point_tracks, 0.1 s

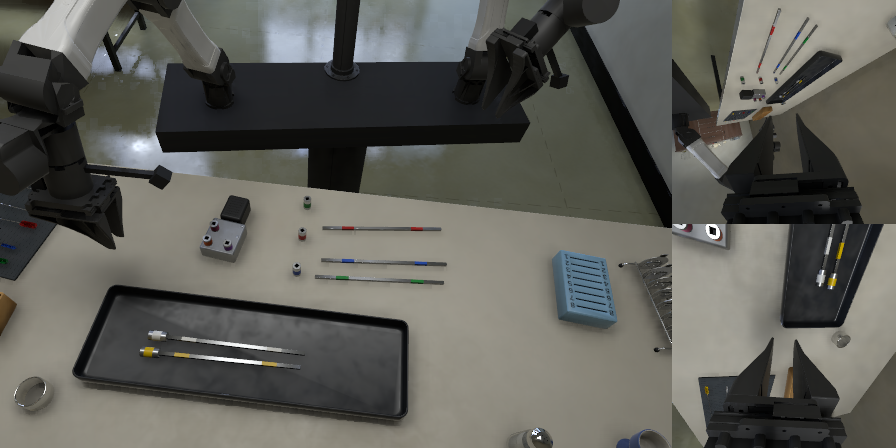R -350 21 689, -13 75 65, -7 65 -76, 26. L 278 -205 766, -66 74 17, 51 60 -62, 30. Camera 747, 7 -57 -82
0: (96.6, 173.9, 0.611)
1: (120.1, 226.8, 0.706)
2: (107.0, 246.3, 0.671)
10: (543.4, 51.8, 0.746)
11: (503.8, 112.8, 0.751)
12: (482.9, 100.6, 0.782)

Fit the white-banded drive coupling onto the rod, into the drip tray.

0: (94.1, 161.6, 0.612)
1: (117.9, 216.1, 0.707)
2: (104.7, 235.0, 0.673)
10: (543.4, 51.8, 0.746)
11: (503.8, 112.9, 0.751)
12: (482.9, 100.6, 0.782)
